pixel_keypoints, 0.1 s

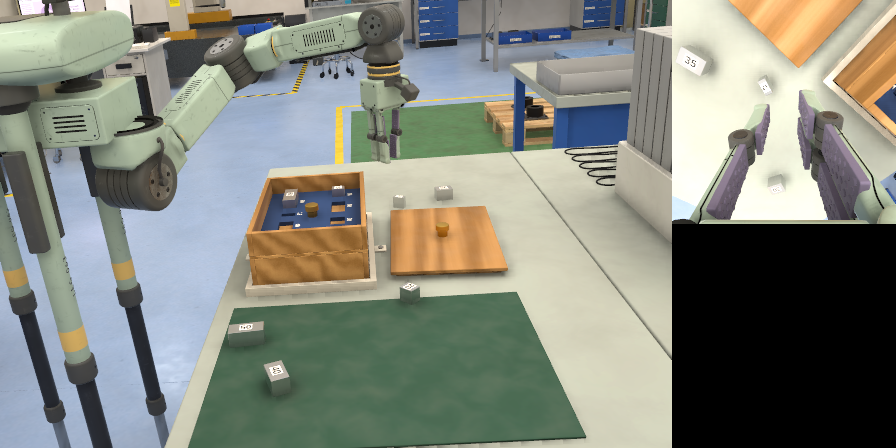R 104 -147 1334, 8 92 38, -79 29 -55, 26. Base. Camera 1357, -8 -92 -38

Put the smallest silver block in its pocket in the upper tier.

R553314513563397515550406509 B500500500
